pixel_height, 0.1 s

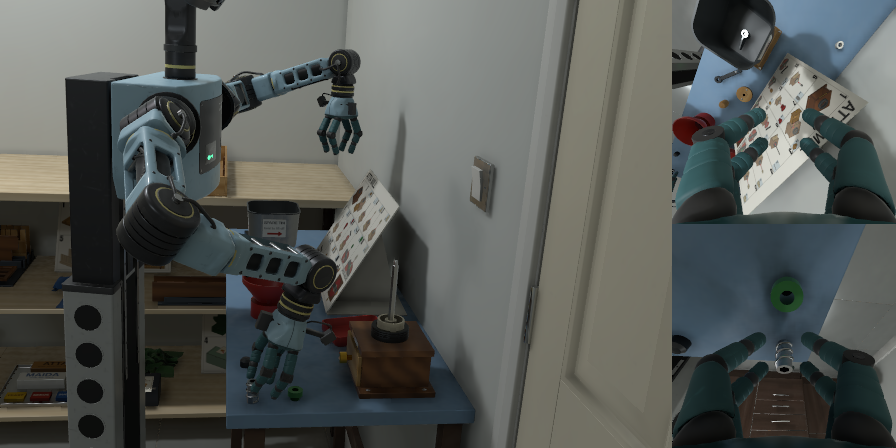R -90 615 1165, -33 94 -9, 25 0 -97, 35, tips 19 -26 131, 19 26 131, -19 26 131, -19 -26 131. L 27 317 1910, 0 100 0, 75 0 66, 37, tips 19 26 131, 19 -26 131, -19 -26 131, -19 26 132. Base. Camera 653, 2 27 96, 100 -6 0

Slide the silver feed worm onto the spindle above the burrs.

R263382035500500500501t500500500i500500500m500501501r500499500 L338147336500500500499t500500500i500500500m500500500r500500500 B500500500
